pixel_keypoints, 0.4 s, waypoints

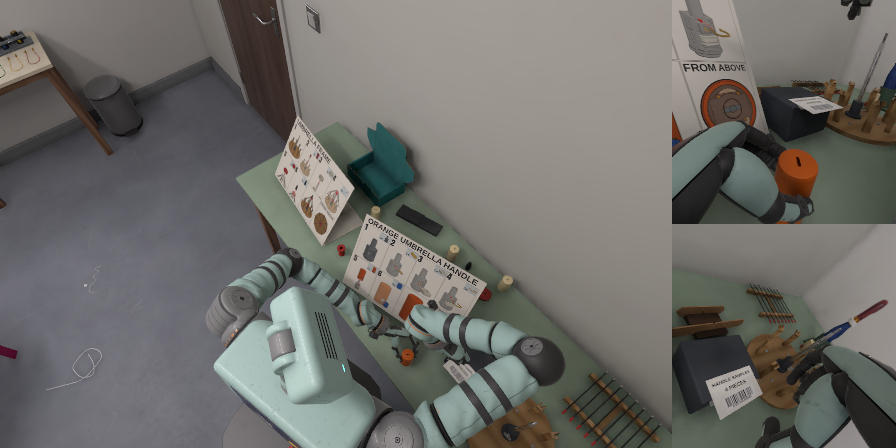R 315 368 1140, 5 53 85, 86 41 -31, 26, tips 13 12 90, 13 66 92, 6 36 62. L 230 419 1302, 30 95 6, -94 30 -14, 32, tips 12 -13 105, 18 -57 105, 3 -58 105. Base. Camera 1382, -5 -54 -84

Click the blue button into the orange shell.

R620677500603688501620702499t500500500i500500500m500501499 L560642500562700501579689502t500502500i500498500m500498500 B500500500
